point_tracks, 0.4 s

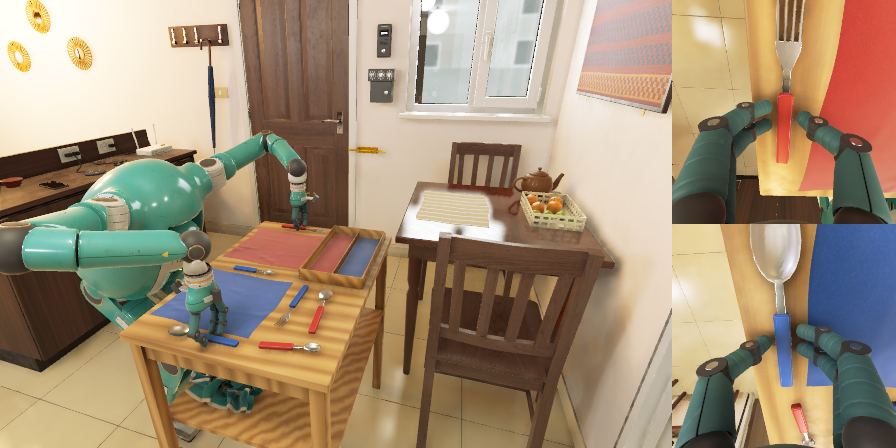R -301 264 873, 1 92 39, 30 -38 88, 28, tips 0 -23 145, 12 22 146, -12 22 146. L -145 3 1477, 1 92 39, -31 37 -87, 26, tips 0 23 145, 12 -21 147, -12 -21 147. Base. Camera 1356, -1 -92 -39
0: (201.1, 290.8, 0.826)
1: (202.6, 339.9, 0.852)
2: (214.7, 327.1, 0.894)
3: (0.000, -0.023, 0.145)
4: (0.012, 0.022, 0.146)
5: (-0.012, 0.022, 0.146)
10: (297.4, 195.4, 1.430)
11: (296.7, 225.8, 1.456)
12: (301.2, 221.5, 1.497)
13: (0.000, 0.023, 0.145)
14: (0.012, -0.021, 0.147)
15: (-0.012, -0.021, 0.147)
base: (0.000, 0.000, 0.000)

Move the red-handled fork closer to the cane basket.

0: (200.8, 292.1, 0.827)
1: (205.3, 337.9, 0.863)
2: (211.6, 331.2, 0.885)
3: (0.000, -0.018, 0.145)
4: (0.012, 0.014, 0.146)
5: (-0.012, 0.016, 0.146)
10: (297.2, 195.8, 1.430)
11: (297.3, 225.6, 1.462)
12: (300.6, 222.5, 1.492)
13: (0.000, 0.017, 0.146)
14: (0.012, -0.013, 0.147)
15: (-0.012, -0.013, 0.147)
